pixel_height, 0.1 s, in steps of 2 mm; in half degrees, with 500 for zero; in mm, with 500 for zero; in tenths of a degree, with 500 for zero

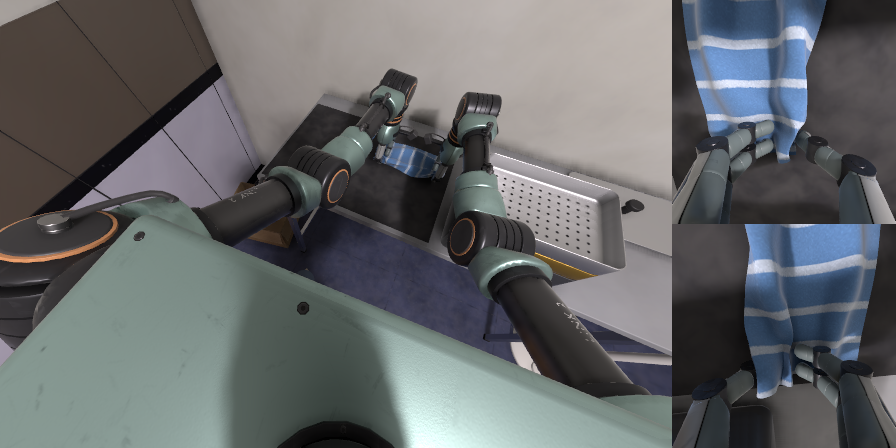R 323 567 469, 3 100 6, 44 -7 89, 23, tips 0 -21 145, 12 19 146, -12 20 146. L 154 565 544, 3 100 6, -44 7 -89, 23, tips 0 21 145, 12 -19 146, -12 -19 146. Base. Camera 1393, 0 89 45, 100 0 0

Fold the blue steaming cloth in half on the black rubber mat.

R436173413500500500503t500498500i500502500m500501500 L381154414500500500504t500501500i500497500m500497500
